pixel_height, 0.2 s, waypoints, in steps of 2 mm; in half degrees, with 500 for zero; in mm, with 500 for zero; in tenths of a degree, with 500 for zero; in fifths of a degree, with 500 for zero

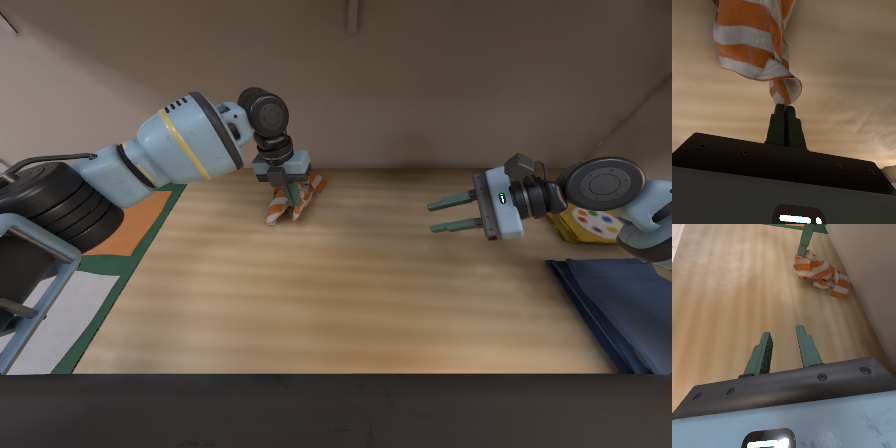R 194 331 280, -77 60 21, -1 -35 94, 34. L -100 392 385, 13 99 -6, 98 -14 -15, 3. Base. Head 0 52. Camera 1303, 0 78 62, 100 0 0

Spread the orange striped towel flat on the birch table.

R435216486 L294199465497496494499 B500500500
